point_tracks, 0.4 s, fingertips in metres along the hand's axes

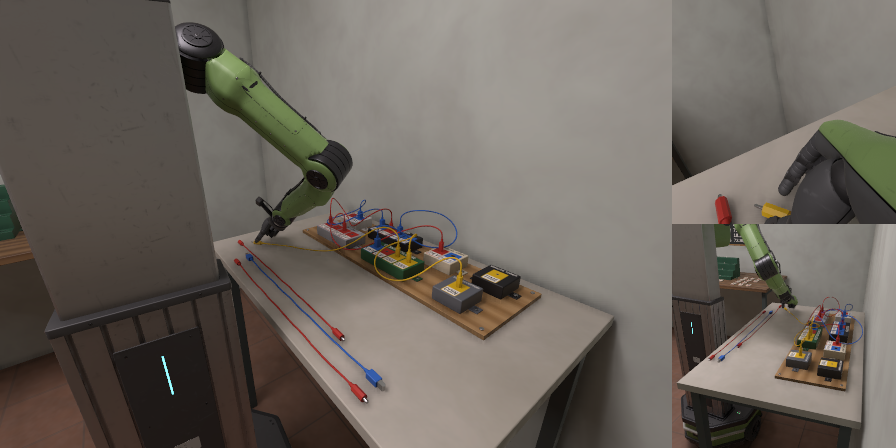R -265 46 1103, -64 68 36, 15 -35 92, 13, tips 15 27 124, 15 67 125, 7 43 74, -10 40 66. Base. Camera 1258, -2 -93 -36
0: (278.8, 212.5, 1.059)
1: (257.3, 238.0, 1.088)
2: (260.8, 234.4, 1.118)
3 thumb: (0.015, 0.027, 0.124)
4 index: (0.015, 0.067, 0.125)
5 middle: (0.007, 0.043, 0.074)
6 ring: (-0.010, 0.040, 0.066)
base: (0.000, 0.000, 0.000)

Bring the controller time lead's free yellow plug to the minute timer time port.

0: (278.0, 217.1, 1.064)
1: (256.8, 242.0, 1.095)
2: (260.6, 238.2, 1.125)
5 middle: (0.007, 0.043, 0.075)
